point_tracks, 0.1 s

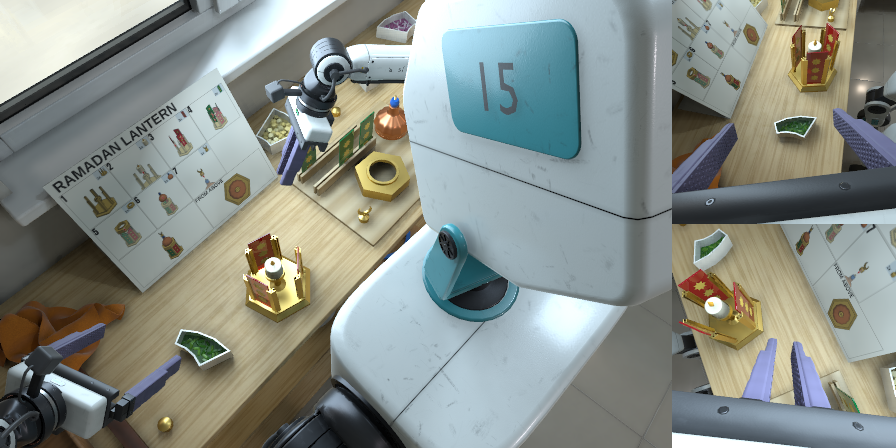R -102 -101 963, -36 66 66, -30 -75 59, 20. L -313 194 738, 25 -16 96, 93 32 -19, 128. Base. Camera 978, 0 -51 -86
0: (303.2, 126.6, 0.884)
1: (286.8, 180.2, 0.951)
2: (282.2, 166.6, 0.975)
10: (73.8, 385.7, 0.623)
11: (174.6, 365.9, 0.724)
12: (93.7, 330.8, 0.752)
base: (0.000, 0.000, 0.000)

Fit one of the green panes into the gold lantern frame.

0: (310.9, 111.1, 0.909)
1: (293.3, 165.7, 0.971)
2: (286.2, 153.3, 0.992)
10: (73.7, 385.6, 0.623)
11: (174.6, 365.9, 0.724)
12: (93.7, 330.8, 0.752)
